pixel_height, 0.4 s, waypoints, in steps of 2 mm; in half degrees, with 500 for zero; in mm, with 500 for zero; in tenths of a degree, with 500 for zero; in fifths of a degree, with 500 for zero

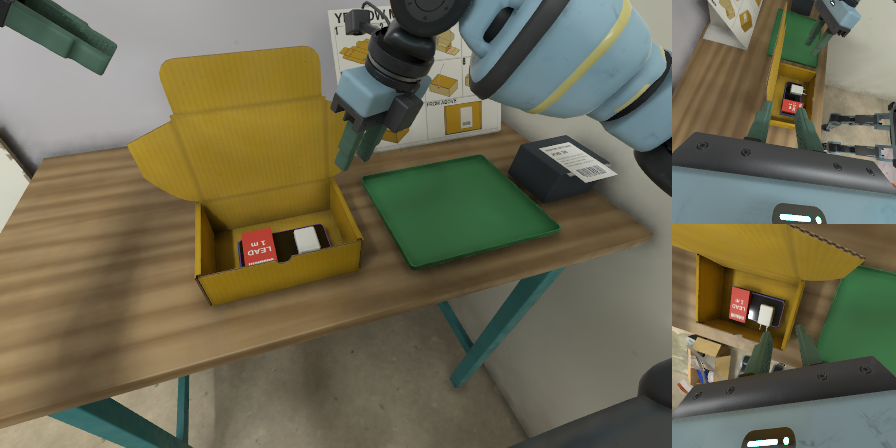R 26 252 376, -29 95 12, 71 13 69, 33. L -250 117 363, 67 71 20, 29 -1 -96, 32. Base. Head -17 46. Camera 1254, 0 72 69, 100 0 0

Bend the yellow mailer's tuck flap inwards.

R382130513510456519500 L097052569 B500500500 E500500
